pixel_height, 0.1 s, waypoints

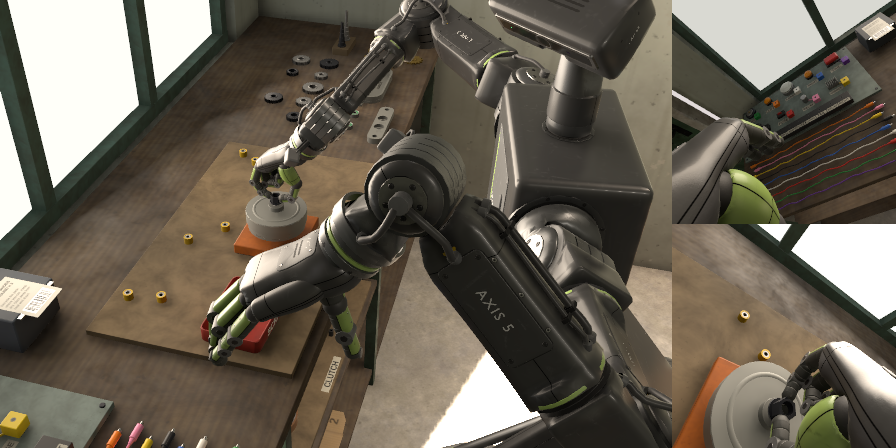R -107 866 1253, 1 100 0, -90 1 43, 6, tips 18 32 107, 18 61 108, 6 44 67, -9 40 60, -21 39 54. L -37 519 520, 0 100 0, 99 0 -12, 96, tips 15 12 123, 21 -106 124, 4 -106 125, -13 -107 122, -28 -104 102. Base. Camera 976, 1 59 81, 100 -1 0

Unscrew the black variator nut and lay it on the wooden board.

R275200109500454500494t501509495i501491495m500500498r500501498l500501498 L288341457500500500500 B500500500
